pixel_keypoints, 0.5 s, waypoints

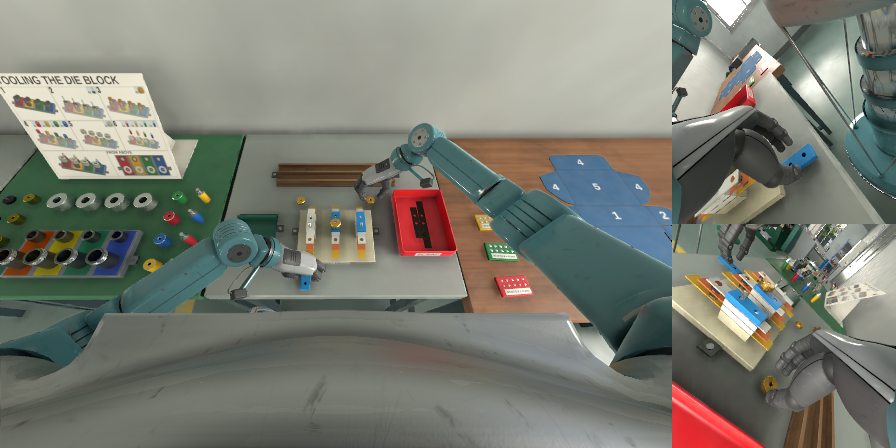R 110 -89 692, 0 47 88, -100 1 0, 32, tips 14 23 125, 24 71 125, 7 70 126. L -81 134 580, -1 47 88, -100 4 -3, 32, tips 15 -24 124, 24 -70 125, 6 -70 125. Base. Head 0 62. Camera 610, 0 -47 -88

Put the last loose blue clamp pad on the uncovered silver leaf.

R541416500t500500500i500500501m500500500 L463557539461579532477578531t500495500i500505500m500504500 B500500500 E500497
